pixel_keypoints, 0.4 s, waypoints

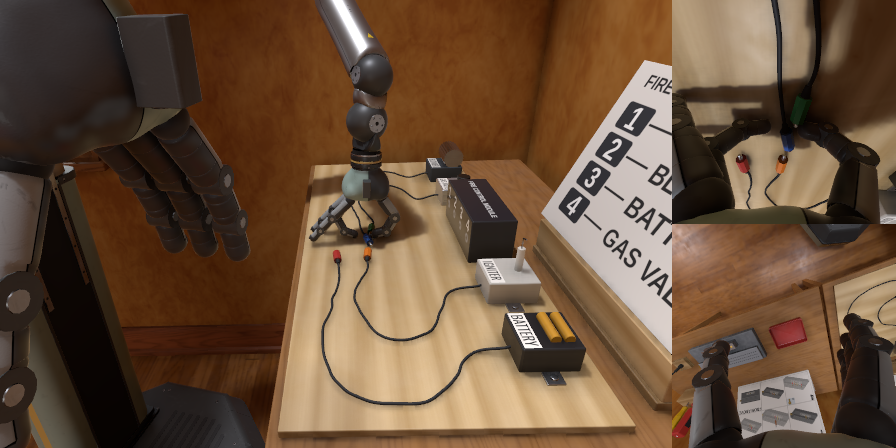R -105 39 231, 3 89 46, 27 -45 85, 126, tips 0 -75 145, 23 74 147, 0 74 147, -23 74 147. L 58 27 928, 1 93 36, 100 0 -2, 27, tips 0 23 129, 23 -102 129, 0 -21 130, -23 -102 129. Base. Camera 452, -3 -89 -46

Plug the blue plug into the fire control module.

R218239500 L529436497537521497519521497t500496500i500501501m500505500r500501501 B500500500
